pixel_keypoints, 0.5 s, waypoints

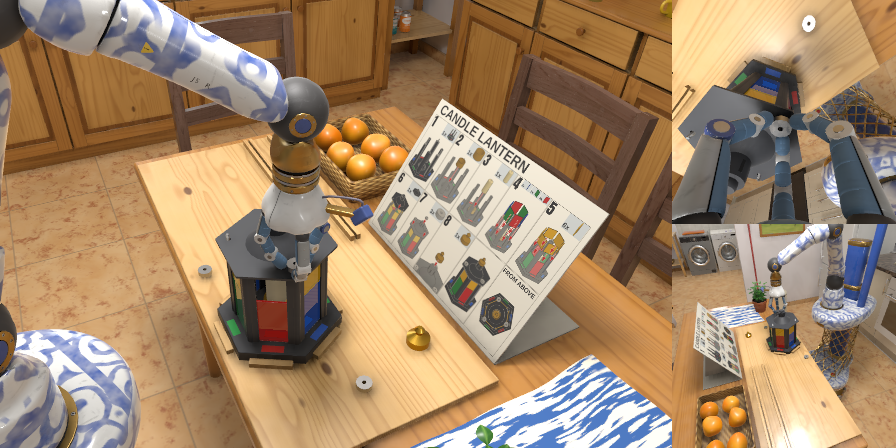R -59 57 835, -6 75 66, -69 44 -57, 23, tips 0 -23 147, 14 8 145, -18 8 147. Base. Camera 763, 3 -79 -61

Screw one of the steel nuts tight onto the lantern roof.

R462448495465532501454564488t500500500i503501500m499500499 B500500500
